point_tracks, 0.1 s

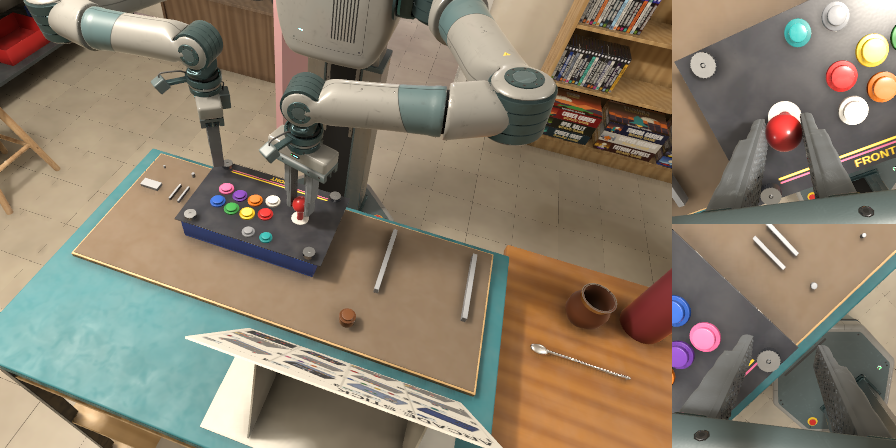R -276 -168 1036, -8 63 77, -30 -75 59, 60. L -74 -41 946, -9 64 77, -84 -46 29, 33. Base. Camera 825, 8 -63 -77
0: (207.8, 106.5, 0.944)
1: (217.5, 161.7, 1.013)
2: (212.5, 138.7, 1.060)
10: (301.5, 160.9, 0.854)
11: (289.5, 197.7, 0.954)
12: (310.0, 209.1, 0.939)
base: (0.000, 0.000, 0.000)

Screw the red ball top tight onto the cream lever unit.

0: (207.8, 106.5, 0.944)
1: (217.4, 161.7, 1.013)
2: (212.5, 138.6, 1.060)
10: (301.0, 160.5, 0.853)
11: (296.8, 195.5, 0.958)
12: (302.6, 210.3, 0.933)
